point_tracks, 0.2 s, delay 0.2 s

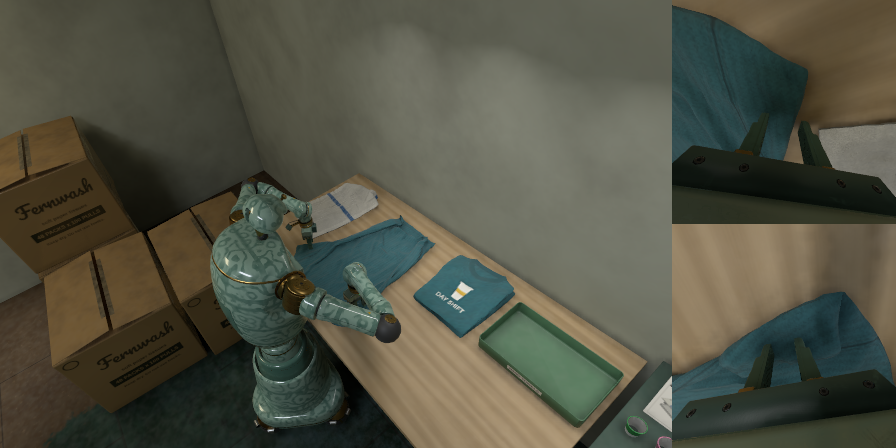R 99 343 1700, 13 73 67, -81 47 -36, 30. L -125 97 2017, 14 78 61, -3 -61 79, 42. Base. Camera 1428, -14 -73 -67
0: (355.9, 286.9, 1.620)
1: (363.4, 301.8, 1.709)
2: (354.0, 308.3, 1.691)
10: (305.4, 223.7, 1.943)
11: (309.9, 238.6, 2.041)
12: (309.6, 246.7, 1.992)
base: (0.000, 0.000, 0.000)

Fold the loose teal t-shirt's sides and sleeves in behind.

0: (356.1, 288.7, 1.627)
1: (363.6, 303.3, 1.716)
2: (354.3, 309.8, 1.698)
10: (305.6, 225.4, 1.951)
11: (310.1, 240.1, 2.049)
12: (309.9, 248.3, 2.000)
